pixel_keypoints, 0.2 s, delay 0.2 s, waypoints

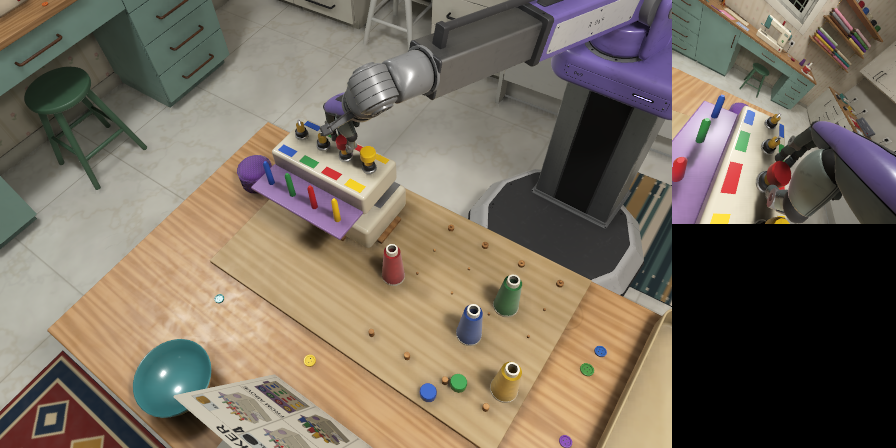R 15 -169 1078, 12 57 81, -49 -68 55, 32, tips 16 23 122, 25 69 123, 7 71 123, -8 28 68, -17 30 58. Base. Camera 1037, -11 -57 -81

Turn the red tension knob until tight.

R500304499519380502494366497t499497500i499506500m500503500r499502506l500501507 B500500500
